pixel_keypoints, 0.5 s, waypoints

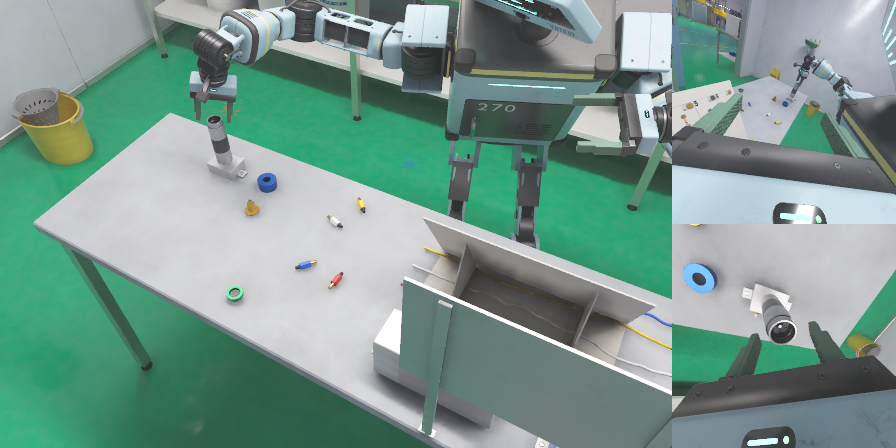R -317 -281 1479, -16 60 78, -99 -6 -16, 67. L 463 -191 1074, -98 -5 22, 16 -82 55, 110. Camera 1073, -6 -67 -74

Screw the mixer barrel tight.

R372282503388326513369354488 L812349500
